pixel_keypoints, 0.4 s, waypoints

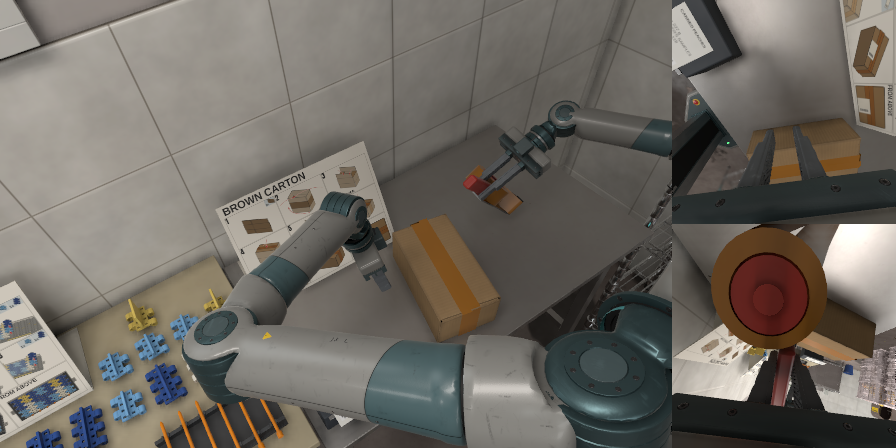R 355 -83 1180, -74 65 17, 54 72 -44, 22. L 101 122 1059, 34 55 76, -30 -71 64, 30. Base. Camera 1077, -10 -65 -76

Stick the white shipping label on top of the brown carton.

R684420542658472572664479580 L528539500 B500500500
